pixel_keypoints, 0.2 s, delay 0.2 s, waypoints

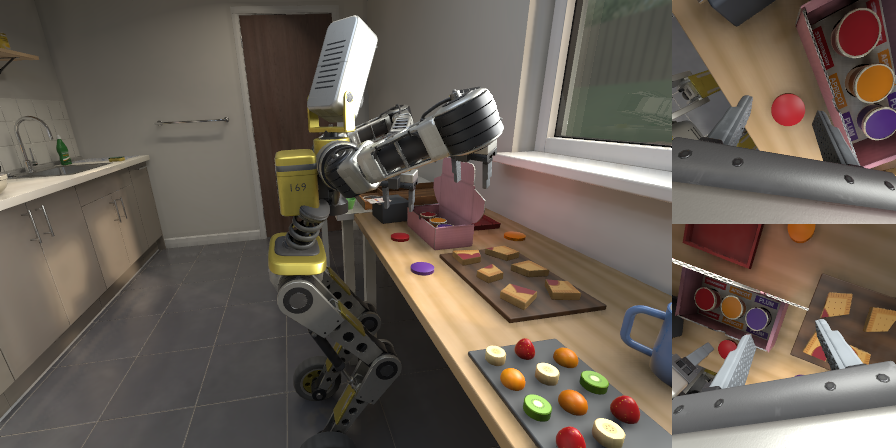R 361 -117 881, 25 79 56, 65 29 -70, 70. L 203 -58 1066, 11 87 48, 87 15 -48, 71. Base. Camera 405, -5 -94 -33

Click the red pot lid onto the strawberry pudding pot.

R666380487649438485683449478 L559433464575487472546485464 B500500500
